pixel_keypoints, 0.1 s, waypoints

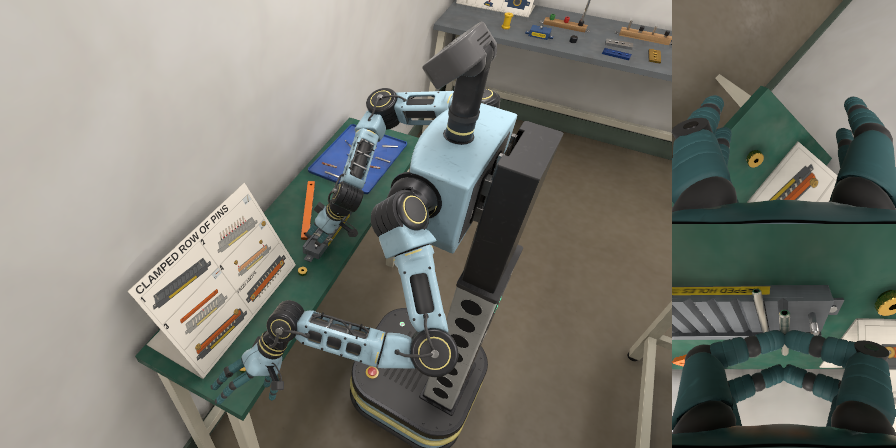R -58 30 1472, -41 47 79, -46 64 -62, 0, tips 19 -6 109, 19 8 109, -19 6 108, -19 -6 109. L -206 377 1096, -46 79 39, -78 -16 -60, 112, tips 19 66 131, 19 -66 131, -19 -66 131, -19 66 131. Base. Camera 1134, 1 -70 -72

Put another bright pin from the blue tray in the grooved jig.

R495494514t500503498i500494496m500496497r500504497 L431692500382748500434744500i500500500m500500500r500500500 B500500500
